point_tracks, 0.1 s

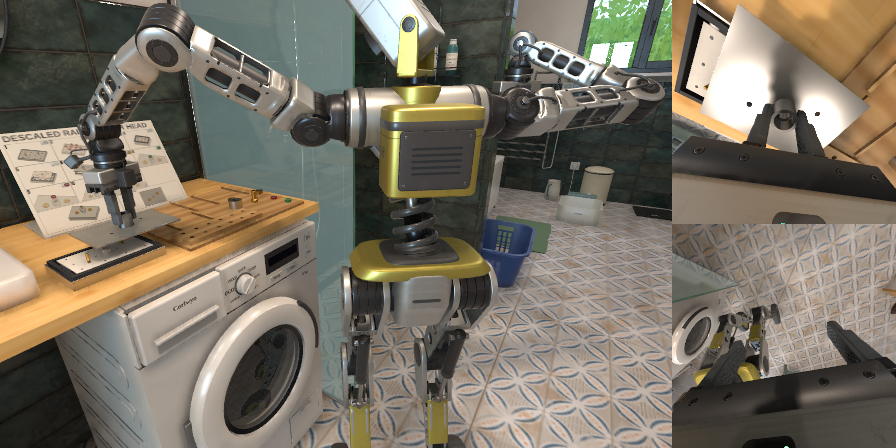R 487 -270 988, 2 93 37, 100 -4 5, 110. L -501 -18 835, 2 93 37, 24 -36 90, 31. Base. Camera 1257, -2 -93 -37
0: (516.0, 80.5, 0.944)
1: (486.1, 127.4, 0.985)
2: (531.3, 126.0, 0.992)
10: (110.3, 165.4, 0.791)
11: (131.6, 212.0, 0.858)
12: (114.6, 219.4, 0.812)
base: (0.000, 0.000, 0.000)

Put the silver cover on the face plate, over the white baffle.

0: (516.2, 80.5, 0.943)
1: (486.2, 127.4, 0.985)
2: (531.4, 126.1, 0.991)
10: (93.7, 170.6, 0.753)
11: (111.9, 221.2, 0.807)
12: (104.4, 224.5, 0.788)
